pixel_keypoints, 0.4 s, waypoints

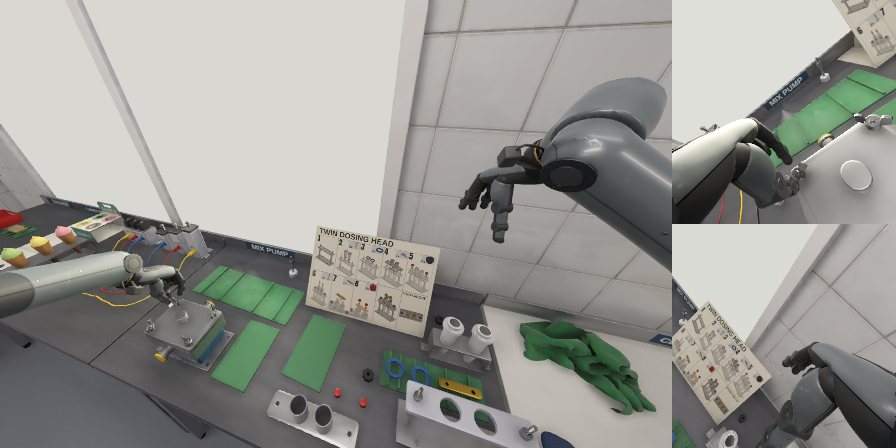R 293 -12 449, 0 84 55, 4 -55 83, 96, tips 17 -13 122, 29 106 123, 6 107 125, -18 107 121. L -506 220 694, -2 85 53, -28 50 -82, 9, tips 19 -28 124, 25 -63 124, 6 -44 66, -13 -41 59. Base. Camera 719, 0 -84 -55

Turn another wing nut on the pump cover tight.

R669401500 L315543460326597458337583471t498501500i500497501m500500508r500502507 B500500500
